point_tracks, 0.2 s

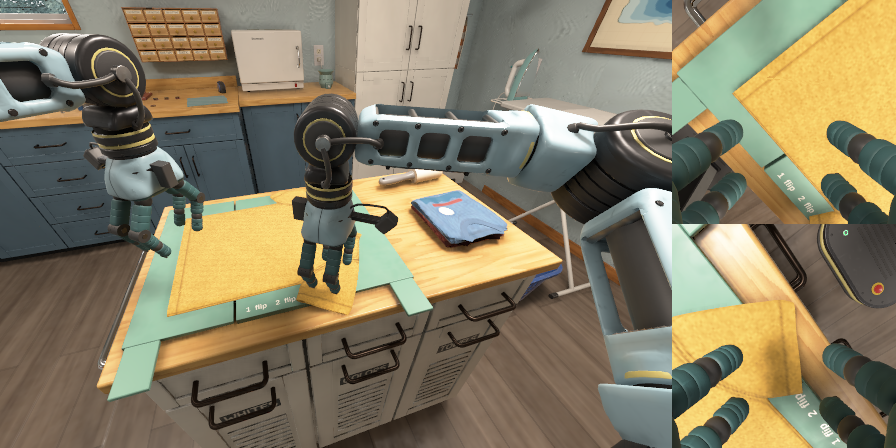R -9 73 429, 0 80 60, -32 57 -76, 46, tips 19 -32 130, 19 30 131, -19 30 131, -19 -30 131. L -257 14 416, 0 80 60, 34 -56 75, 48, tips 19 33 131, 19 -32 131, -19 -32 131, -19 32 131. Base. Camera 1253, 0 -80 -60
0: (328.5, 205.4, 0.358)
1: (336.0, 254.6, 0.454)
2: (322.3, 283.1, 0.404)
3: (0.019, -0.032, 0.130)
4: (0.019, 0.030, 0.131)
5: (-0.019, 0.030, 0.131)
6: (-0.019, -0.030, 0.131)
10: (136.3, 159.7, 0.344)
11: (187.0, 220.0, 0.441)
12: (151.7, 245.9, 0.390)
13: (0.019, 0.033, 0.131)
14: (0.019, -0.032, 0.131)
15: (-0.019, -0.032, 0.131)
16: (-0.019, 0.032, 0.131)
base: (0.000, 0.000, 0.000)

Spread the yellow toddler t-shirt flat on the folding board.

0: (328.5, 208.8, 0.361)
1: (336.2, 256.1, 0.459)
2: (321.8, 286.5, 0.406)
3: (0.019, -0.033, 0.131)
4: (0.019, 0.033, 0.131)
5: (-0.019, 0.033, 0.131)
6: (-0.019, -0.033, 0.131)
10: (138.1, 177.5, 0.348)
11: (184.2, 232.4, 0.448)
12: (156.9, 261.9, 0.393)
14: (0.019, -0.033, 0.131)
15: (-0.019, -0.033, 0.131)
16: (-0.019, 0.033, 0.131)
